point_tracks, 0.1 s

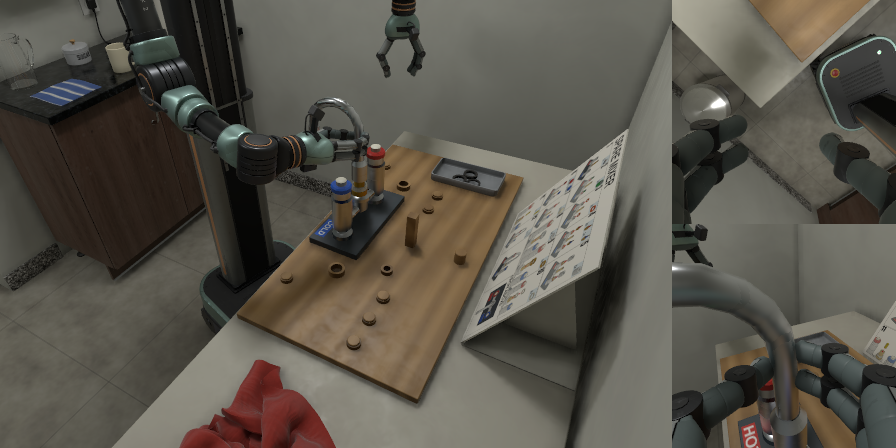R 42 -173 967, 76 -26 59, 63 49 -60, 13, tips 0 -15 144, 12 15 145, -12 14 145. L 172 -416 1288, 3 77 64, -97 19 -18, 52, tips 0 35 146, 12 -34 147, -12 -34 147. Base. Camera 717, -3 -77 -64
0: (308.3, 147.3, 0.896)
1: (350.3, 134.6, 0.977)
2: (360.8, 140.8, 0.958)
3: (0.000, -0.015, 0.144)
4: (0.012, 0.015, 0.145)
5: (-0.012, 0.014, 0.145)
10: (401.6, 23.1, 1.211)
11: (386.3, 70.8, 1.282)
12: (411.3, 67.4, 1.294)
13: (0.000, 0.035, 0.146)
14: (0.012, -0.034, 0.147)
15: (-0.012, -0.034, 0.147)
base: (0.000, 0.000, 0.000)

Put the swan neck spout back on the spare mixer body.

0: (308.4, 152.3, 0.903)
1: (352.0, 140.5, 0.980)
2: (358.4, 144.3, 0.968)
3: (0.000, 0.016, 0.125)
4: (0.012, -0.014, 0.131)
5: (-0.012, -0.015, 0.130)
15: (-0.012, -0.034, 0.146)
